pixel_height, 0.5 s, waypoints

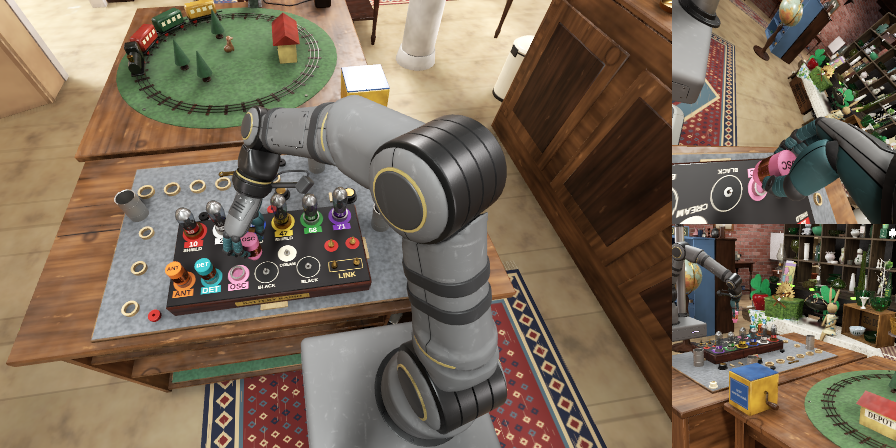R -157 526 306, 0 100 0, -59 0 -81, 25, tips 12 19 105, 18 56 106, 3 57 105. Base. Head -9 56. Camera 725, 0 83 56, 100 0 0

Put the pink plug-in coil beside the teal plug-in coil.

R232258139500500500485t501513497i499491498m500496499
